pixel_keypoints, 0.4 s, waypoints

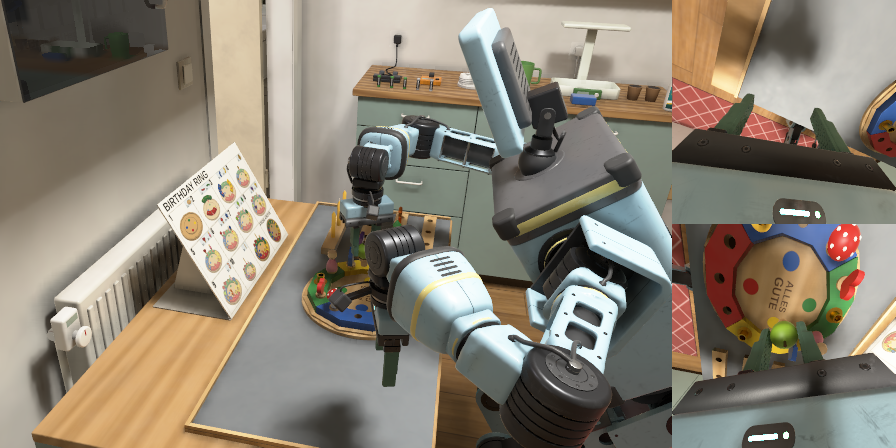R 65 57 1324, -3 89 45, -95 12 -29, 35. L 82 226 958, -3 90 44, -5 -44 89, 80. Base. Camera 781, 3 -89 -45

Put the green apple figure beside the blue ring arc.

R526511419526585417518587425 L553611500544674500552732500 B500500500
